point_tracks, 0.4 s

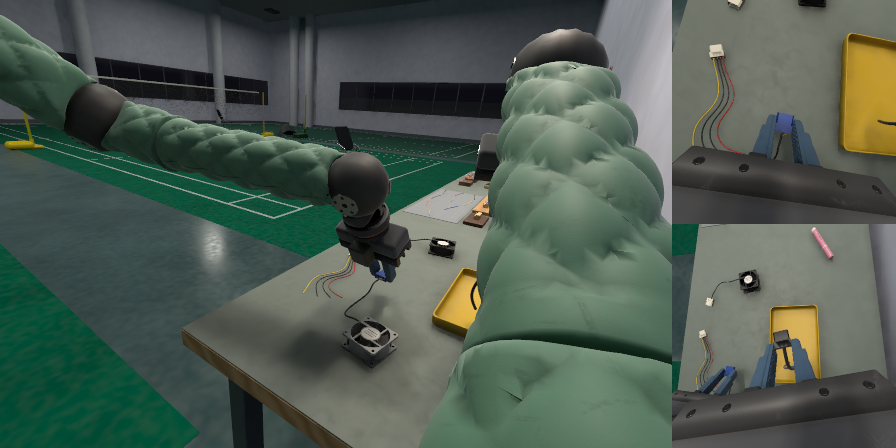R 263 -22 491, 16 64 75, 92 18 -35, 22. L 85 86 578, 27 67 69, 78 26 -57, 23. Camera 327, 6 -94 -34
0: (527.5, 145.1, 0.401)
1: (490.1, 206.7, 0.499)
2: (519.8, 211.1, 0.484)
10: (368.6, 226.6, 0.496)
11: (392.0, 274.5, 0.566)
12: (371.8, 266.4, 0.590)

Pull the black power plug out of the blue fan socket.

0: (531.1, 140.2, 0.411)
1: (510.2, 205.4, 0.499)
2: (524.5, 208.3, 0.488)
10: (375.8, 245.6, 0.507)
11: (386.5, 286.5, 0.590)
12: (376.4, 283.5, 0.598)
